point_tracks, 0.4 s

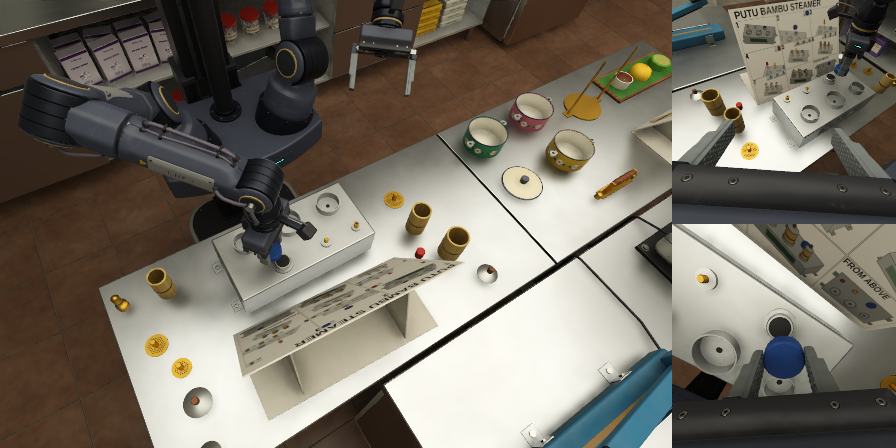R -135 52 855, -5 51 86, -35 79 -49, 44. L 95 -297 895, -11 99 8, -99 -11 -1, 110. Base. Camera 918, 6 -51 -86
0: (264.5, 217.8, 0.752)
1: (276.4, 235.4, 0.871)
2: (263.1, 260.9, 0.839)
10: (385.3, 29.6, 0.885)
11: (349.0, 83.0, 0.894)
12: (408.3, 89.8, 0.896)
base: (0.000, 0.000, 0.000)

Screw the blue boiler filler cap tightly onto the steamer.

0: (273.1, 221.6, 0.759)
1: (282.9, 240.3, 0.876)
2: (271.8, 262.0, 0.849)
10: (385.2, 29.6, 0.886)
11: (348.9, 83.0, 0.895)
12: (408.2, 89.7, 0.896)
